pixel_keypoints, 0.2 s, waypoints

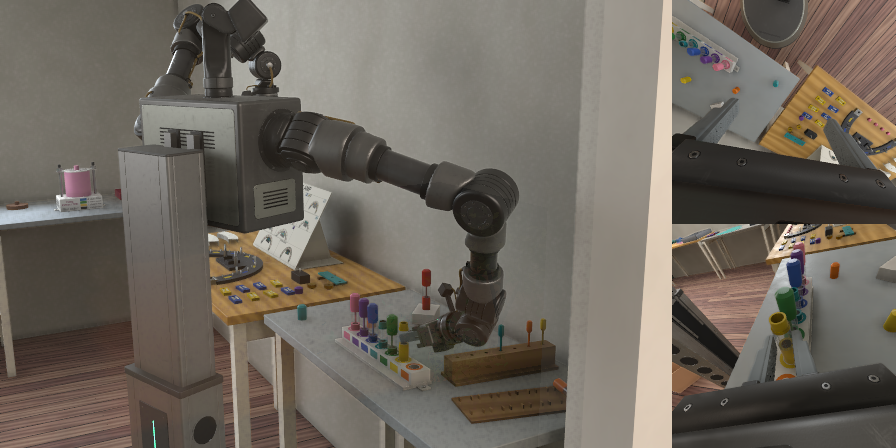R 168 256 1776, -60 23 76, 75 -15 64, 21. L -180 -207 2052, 2 98 21, -73 -13 67, 110. Base. Camera 734, -2 -98 -21

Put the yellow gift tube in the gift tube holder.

R609669502567680504577676501 L430314500 B500500499
